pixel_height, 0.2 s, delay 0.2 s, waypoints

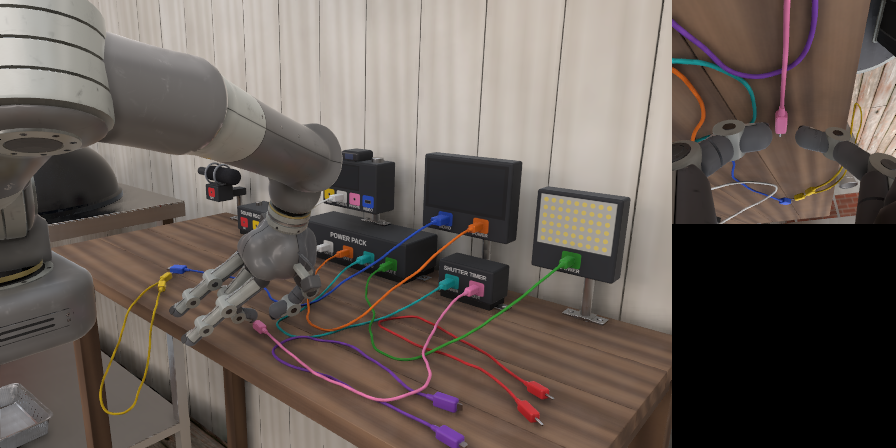R -116 362 807, -26 93 26, -84 -8 -54, 20, tips 0 -23 158, 30 125 157, 0 21 160, -30 125 157. Base. Camera 392, 0 25 97, 100 0 0

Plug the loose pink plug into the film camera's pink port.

R261330005500501500500t500500499i500500500m500500500r500500500 B500500500
